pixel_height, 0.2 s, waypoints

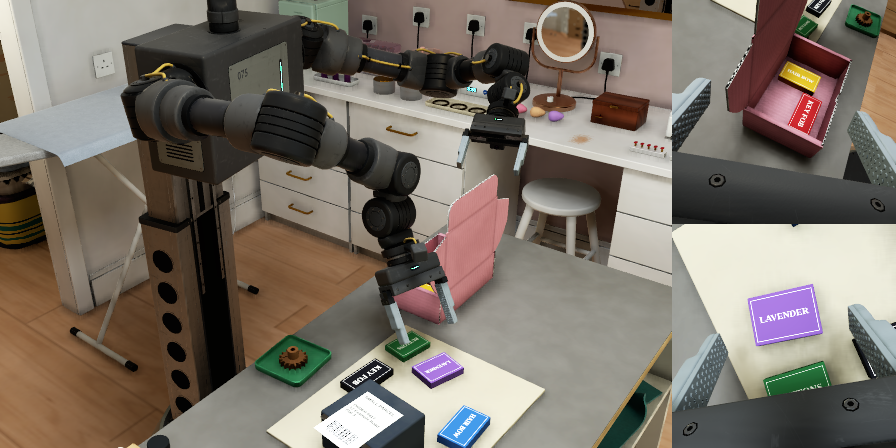R 141 789 1090, 30 83 -46, -84 0 -54, 97. L 309 658 1487, -33 50 -80, -93 0 38, 110. Base. Camera 881, -1 47 88, 100 2 0

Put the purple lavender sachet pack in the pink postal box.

R426327087500500500500 L487164224 B500500500
